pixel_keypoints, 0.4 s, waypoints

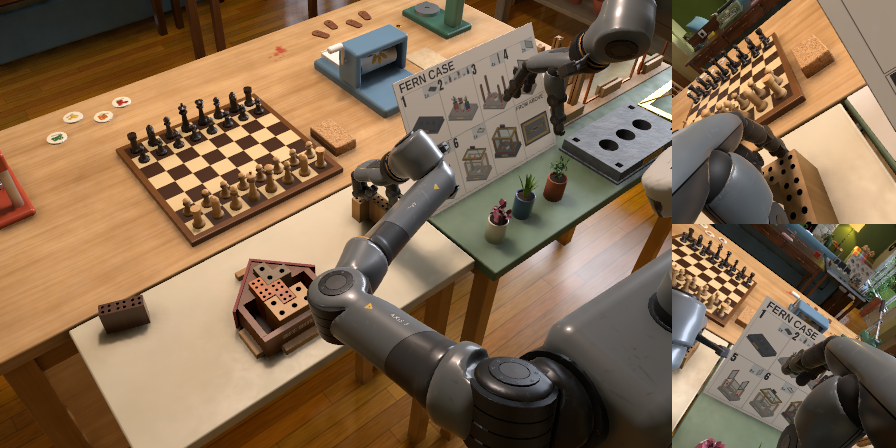R 341 -196 1071, 1 70 71, -47 -62 62, 96, tips 17 -13 122, 29 106 123, 6 107 125, -18 107 121. L 83 -49 1325, 1 71 71, 73 48 -49, 50, tips 16 -1 124, 28 -91 126, 6 -44 72, -13 -40 64. Base. Camera 1761, -1 -71 -71

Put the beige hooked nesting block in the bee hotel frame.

R713234500t500500500i500500500 L537372463546452468526433463t502485501i499514500m500500495r500500495 B500500500
